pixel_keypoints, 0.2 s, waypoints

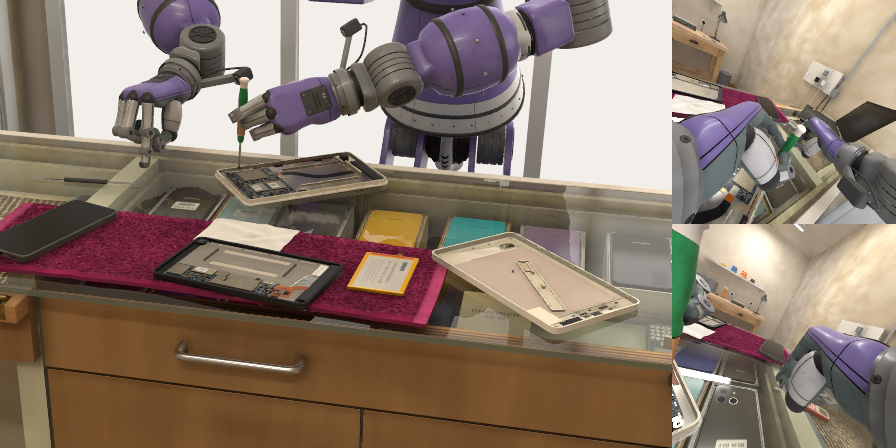R -262 -88 1478, -16 97 -19, -45 -24 -86, 0, tips 21 44 80, 18 46 124, 6 43 74, -10 40 66. L -136 -147 1501, -82 22 52, 47 -26 84, 2, tips 18 -33 107, 19 -57 108, 6 -44 65, -10 -42 58. Camera 538, 2 -92 -39

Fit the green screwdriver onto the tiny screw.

R325279500t500500501i500501501m500500500r500500500 L470306500404341499397344501t500496498i501504498m500500499r500500500
